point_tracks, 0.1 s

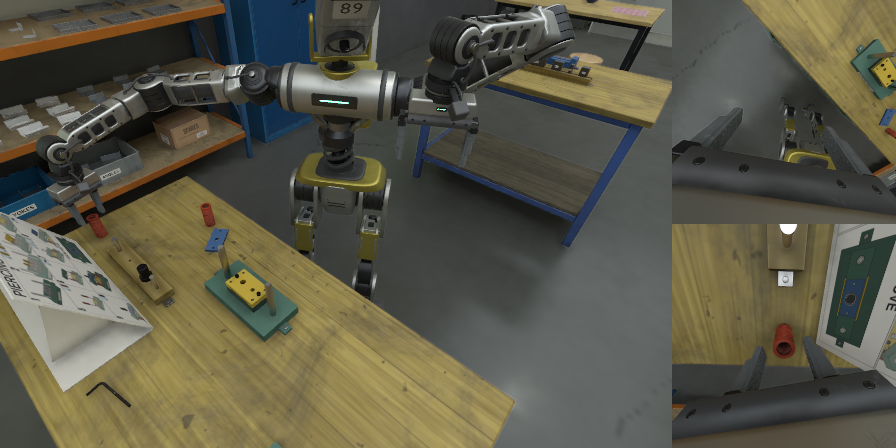R -692 -26 1056, -1 74 67, -44 60 -67, 52. L 184 -132 728, -1 74 67, -98 -13 13, 110. Base. Camera 776, 1 -74 -67
0: (70.3, 178.7, 0.976)
1: (101.0, 206.5, 1.080)
2: (78.4, 221.3, 1.031)
10: (442.2, 95.1, 0.648)
11: (396.0, 151.4, 0.736)
12: (463.8, 158.8, 0.719)
base: (0.000, 0.000, 0.000)

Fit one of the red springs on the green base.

0: (73.5, 184.4, 0.988)
1: (103.5, 211.3, 1.092)
2: (81.3, 226.3, 1.043)
